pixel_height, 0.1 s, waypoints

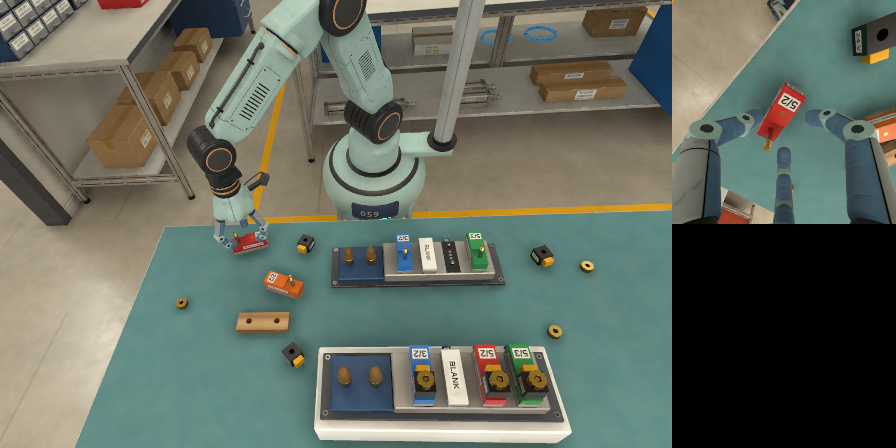R -275 698 583, -1 100 0, 25 0 -97, 55, tips 0 -36 147, 30 18 146, -30 17 146. Base. Camera 758, -6 76 65, 100 8 0

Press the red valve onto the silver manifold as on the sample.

R246236050499499500499t500500500i500500500m500501500 B500500500
